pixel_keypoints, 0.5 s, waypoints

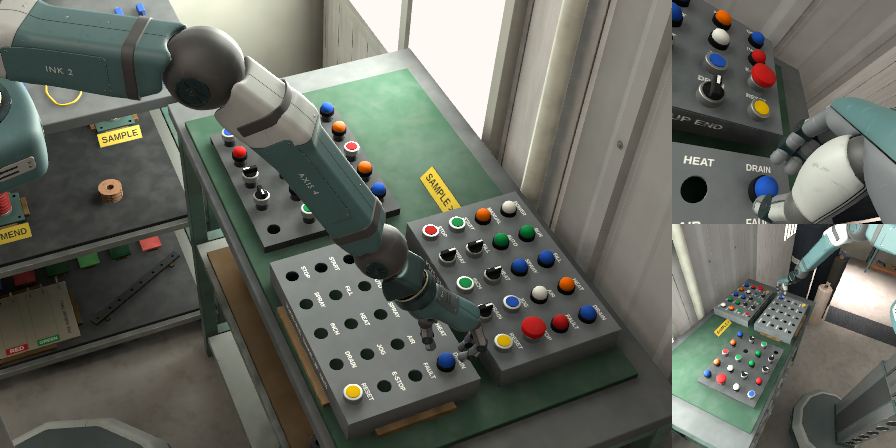R 170 185 1457, -2 69 72, 99 14 -10, 33, tips 15 22 125, 22 69 126, 4 70 126. Camera 1276, 2 -69 -72

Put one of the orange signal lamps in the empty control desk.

R598503529571580526609582530t500497500i499505500m500505500
